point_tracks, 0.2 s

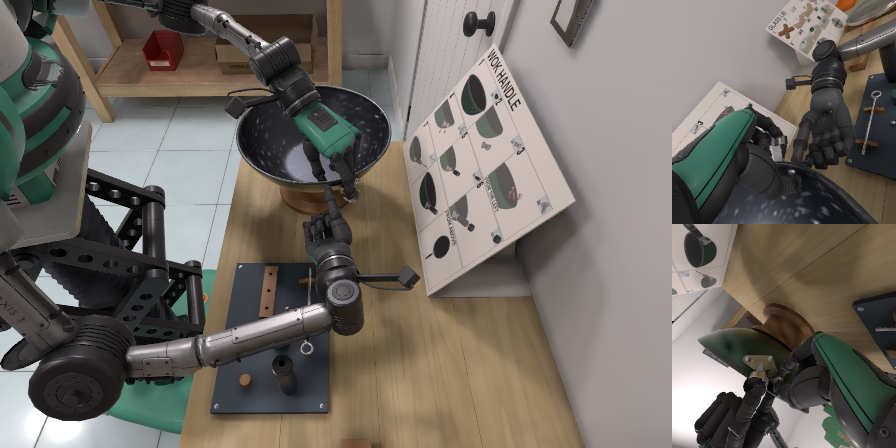R -12 -49 693, -18 -96 22, -4 23 97, 0, tips 14 37 124, 17 57 126, 6 45 69, -10 42 62, -21 40 56. L 0 -63 679, 17 73 66, -70 -38 60, 32, tips 15 -13 124, 15 -76 125, 6 -45 63, -10 -43 56, -22 -41 51. Base. Camera 646, -1 -62 -78
0: (340.9, 262.1, 0.666)
1: (328.4, 193.2, 0.683)
2: (328.1, 196.7, 0.703)
3: (0.014, 0.037, 0.124)
4: (0.017, 0.057, 0.126)
5: (0.006, 0.045, 0.069)
6: (-0.010, 0.042, 0.062)
7: (-0.021, 0.040, 0.056)
10: (321.8, 123.4, 0.600)
11: (325.0, 181.3, 0.695)
12: (346.0, 191.2, 0.663)
13: (0.015, -0.013, 0.124)
14: (0.015, -0.076, 0.125)
15: (0.006, -0.045, 0.063)
16: (-0.010, -0.043, 0.056)
17: (-0.022, -0.041, 0.051)
base: (0.000, 0.000, 0.000)

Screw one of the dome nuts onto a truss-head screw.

0: (341.1, 262.1, 0.666)
1: (328.5, 193.2, 0.683)
2: (328.3, 196.6, 0.702)
3: (0.020, 0.050, 0.119)
4: (0.018, 0.044, 0.121)
7: (-0.021, 0.041, 0.056)
10: (322.2, 123.9, 0.600)
11: (328.2, 183.0, 0.691)
12: (343.3, 190.2, 0.668)
13: (0.014, -0.033, 0.121)
14: (0.017, -0.061, 0.123)
15: (0.006, -0.045, 0.064)
16: (-0.011, -0.043, 0.056)
17: (-0.022, -0.041, 0.052)
